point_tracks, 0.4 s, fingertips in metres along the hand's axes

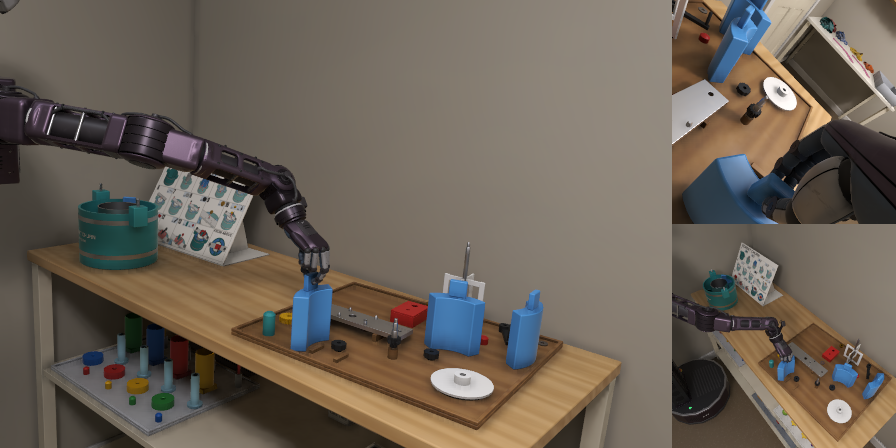R -49 107 1297, -7 97 22, 81 19 -56, 8, tips 13 29 104, 20 50 105, 5 50 105, -8 34 55, -18 33 50. Base. Camera 547, 7 -97 -22
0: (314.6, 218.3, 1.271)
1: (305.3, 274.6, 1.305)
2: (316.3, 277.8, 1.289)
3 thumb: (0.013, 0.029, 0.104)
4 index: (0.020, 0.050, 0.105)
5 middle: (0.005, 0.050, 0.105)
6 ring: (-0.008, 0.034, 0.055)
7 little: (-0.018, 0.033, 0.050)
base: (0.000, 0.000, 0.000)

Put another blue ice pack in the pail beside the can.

0: (315.8, 208.2, 1.266)
1: (308.0, 265.5, 1.298)
2: (315.8, 267.7, 1.287)
3 thumb: (0.015, 0.048, 0.096)
4 index: (0.018, 0.039, 0.102)
5 middle: (0.004, 0.041, 0.101)
6 ring: (-0.008, 0.033, 0.051)
7 little: (-0.017, 0.033, 0.046)
